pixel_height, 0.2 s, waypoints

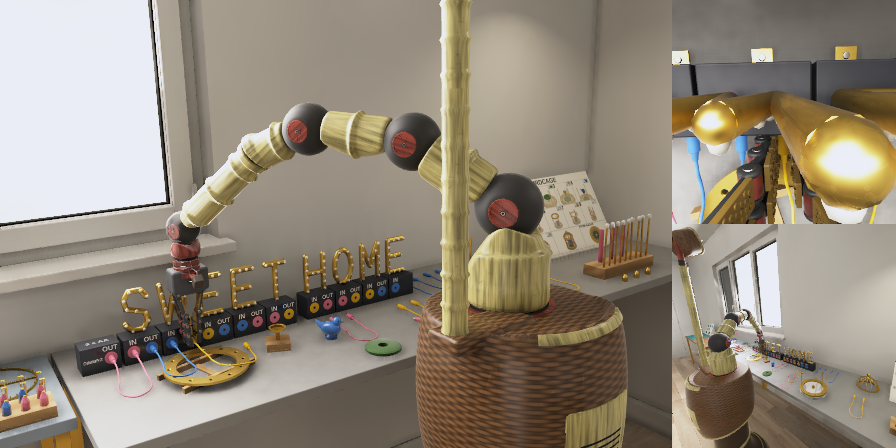R -377 624 1523, -1 100 2, 84 0 55, 10. Base. Camera 671, -1 22 97, 100 3 0

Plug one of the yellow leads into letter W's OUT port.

R192335048504501502490 B500499500
